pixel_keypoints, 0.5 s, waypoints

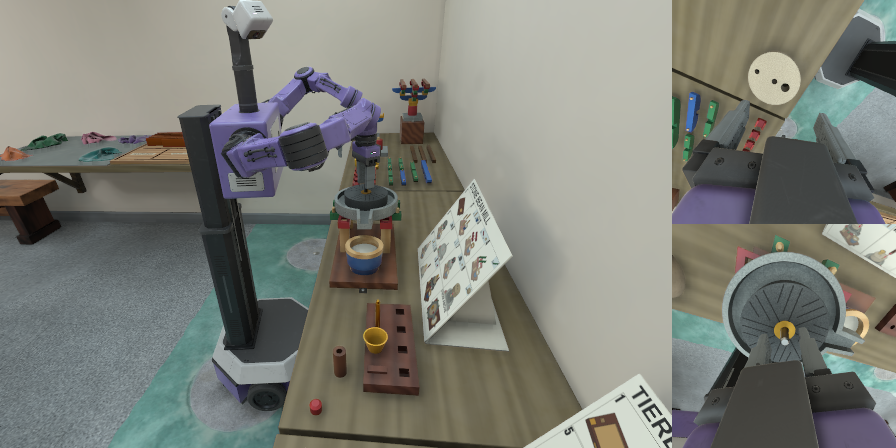R 95 -135 1128, 4 88 48, 40 42 -81, 42. L 68 -291 1434, 5 89 46, -98 13 -15, 94. Base. Camera 1434, -4 -88 -47

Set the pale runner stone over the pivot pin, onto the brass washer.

R529364532517413541542425520 L510376566501422550521413575 B500500500
